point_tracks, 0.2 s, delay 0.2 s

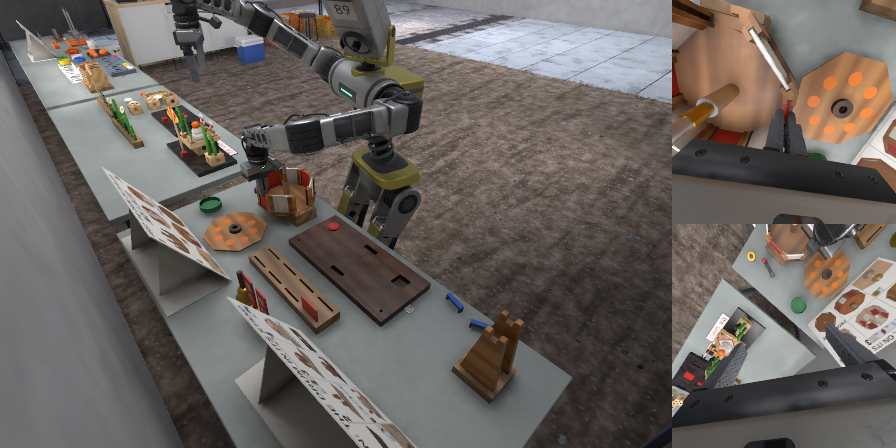R -416 -466 1102, 2 78 63, 9 63 -77, 110. L -247 -110 1231, 0 77 64, -77 41 -49, 4. Base. Camera 800, -1 -78 -63
0: (187.8, 26.2, 1.026)
1: (202.6, 64.2, 1.152)
2: (194.1, 77.0, 1.052)
10: (257.5, 159.7, 1.154)
11: (259.4, 192.1, 1.225)
12: (265.5, 189.5, 1.237)
base: (0.000, 0.000, 0.000)

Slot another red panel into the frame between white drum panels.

0: (187.8, 26.3, 1.026)
1: (202.6, 64.2, 1.152)
2: (194.1, 77.0, 1.052)
10: (257.7, 160.3, 1.155)
11: (260.1, 192.4, 1.227)
12: (265.2, 190.2, 1.237)
